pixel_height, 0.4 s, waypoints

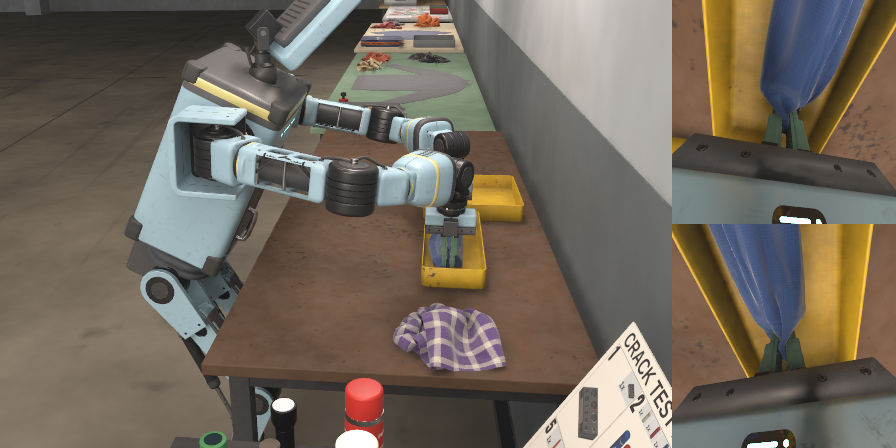R 247 669 1455, -1 100 0, 99 1 -12, 8. L 281 668 1682, 0 100 1, -99 0 13, 7. Base. Camera 701, -1 37 93, 100 1 0

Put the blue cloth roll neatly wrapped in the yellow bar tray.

R454252050500500499498 L454215053499500501499 B500500500
